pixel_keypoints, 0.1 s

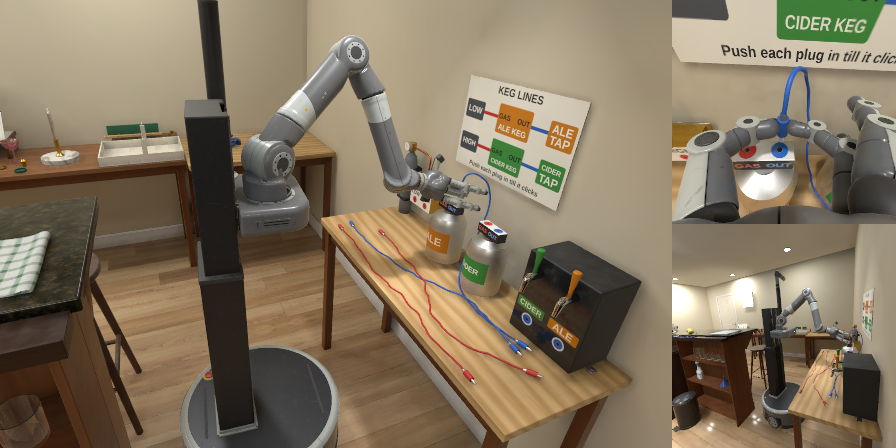R 442 -122 1462, 88 10 46, 37 45 -81, 8, tips 0 -18 158, 30 91 178, 0 13 161, -30 91 178. Base. Camera 1610, 4 -88 -47

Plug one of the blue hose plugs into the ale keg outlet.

R597440501622446498625449503t500510494i500502499m500483490r500502499 B500500500
